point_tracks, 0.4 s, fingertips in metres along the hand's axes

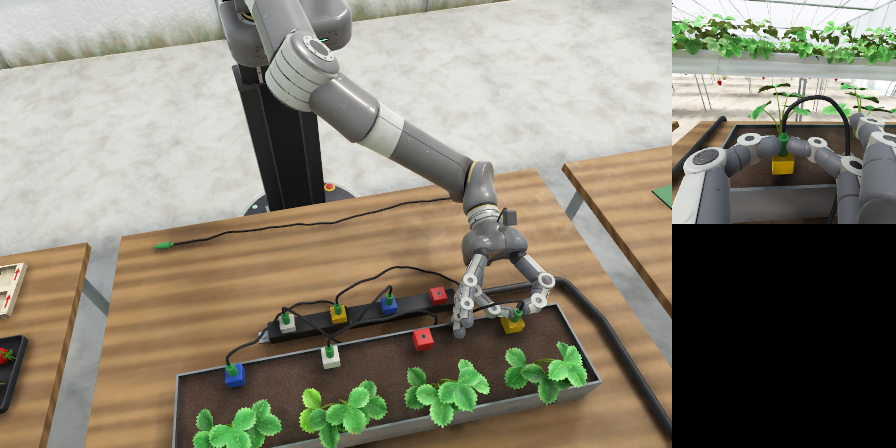R 303 152 724, 11 85 -51, -99 12 -2, 5, tips 0 -16 158, 30 94 176, 0 13 161, -30 94 176. Base. Camera 1621, -5 -63 -78
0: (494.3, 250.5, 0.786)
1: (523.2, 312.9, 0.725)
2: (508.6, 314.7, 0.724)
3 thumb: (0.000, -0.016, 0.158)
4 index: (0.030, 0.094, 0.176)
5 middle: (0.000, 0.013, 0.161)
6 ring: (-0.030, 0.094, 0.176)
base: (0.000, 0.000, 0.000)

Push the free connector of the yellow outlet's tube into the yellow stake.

0: (491.2, 255.6, 0.802)
1: (517.2, 317.7, 0.742)
2: (505.8, 319.1, 0.742)
3 thumb: (0.000, 0.004, 0.145)
5 middle: (0.000, -0.019, 0.137)
